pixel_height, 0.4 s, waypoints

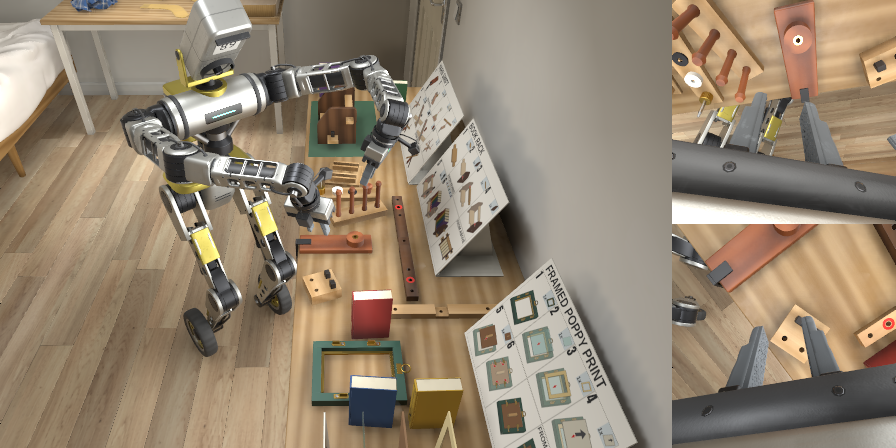R -44 874 1015, 19 93 30, 92 -6 -38, 34. L 87 834 1184, -29 96 3, -39 -8 -92, 34. Base. Camera 1068, 0 65 76, 100 0 0

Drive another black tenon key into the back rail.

R317229193500500500500 L366177233500500500500 B542497418
